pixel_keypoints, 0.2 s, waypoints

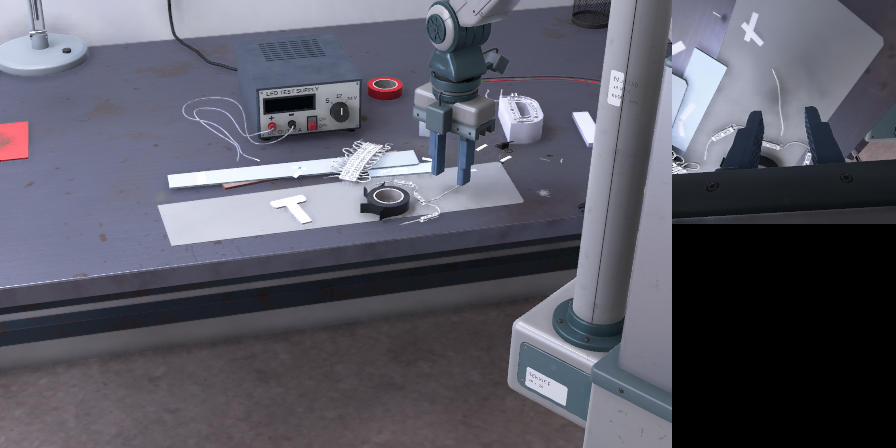R 166 -77 1621, 0 86 50, 73 34 -59, 36. Camera 810, 0 -86 -52

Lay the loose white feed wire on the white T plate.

R616309502597412502627430502
